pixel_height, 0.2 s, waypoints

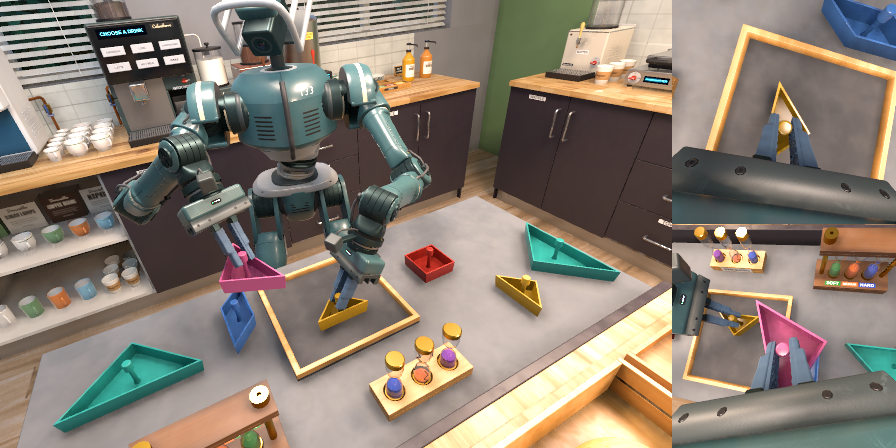R -198 374 493, 40 83 -39, -69 0 -72, 15. L -35 505 506, -42 88 -24, -48 0 87, 14. Base. Camera 561, -4 54 84, 100 8 0

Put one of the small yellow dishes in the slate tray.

R241256188500500500485 L338299055500500500526 B500500500
